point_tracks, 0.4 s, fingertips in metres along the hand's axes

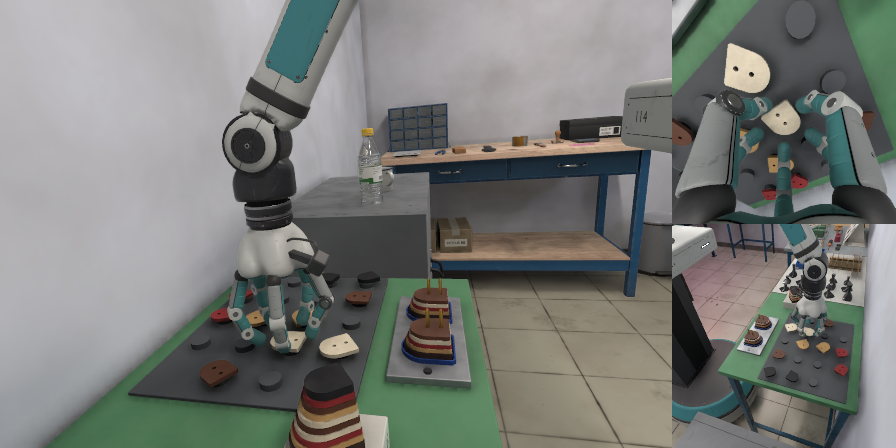R -70 143 542, 10 96 25, -96 3 26, 56, tips 0 -36 147, 34 -11 147, 21 29 147, -21 29 146, -34 -11 147. Base. Camera 303, -9 -96 -26
0: (272.7, 244.4, 0.511)
1: (310.4, 327.8, 0.532)
2: (259.7, 325.4, 0.552)
3 thumb: (0.000, -0.036, 0.147)
4 index: (0.034, -0.011, 0.147)
5 middle: (0.021, 0.029, 0.147)
6 ring: (-0.021, 0.029, 0.146)
7 little: (-0.034, -0.011, 0.147)
base: (0.000, 0.000, 0.000)

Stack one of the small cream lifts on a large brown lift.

0: (274.3, 255.2, 0.515)
1: (307.9, 337.4, 0.537)
2: (264.4, 335.2, 0.554)
3 thumb: (0.000, -0.031, 0.147)
4 index: (0.029, -0.009, 0.147)
5 middle: (0.018, 0.025, 0.147)
6 ring: (-0.017, 0.023, 0.147)
7 little: (-0.029, -0.009, 0.147)
